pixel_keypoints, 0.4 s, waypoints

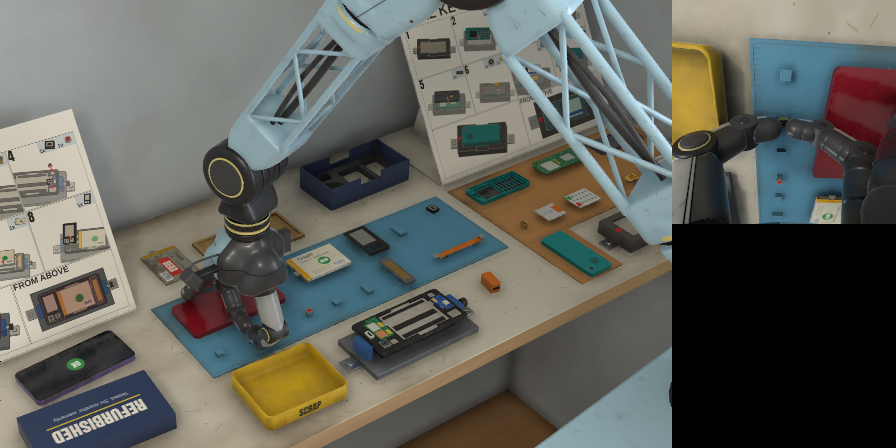R -120 153 1564, -2 82 57, -59 -47 66, 3, tips 0 -15 158, 30 120 162, 0 12 160, -30 120 161. Camera 1872, 1 -83 -56

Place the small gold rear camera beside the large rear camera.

R428537488433647489426637488t500500499i500502498m500499499r500502498
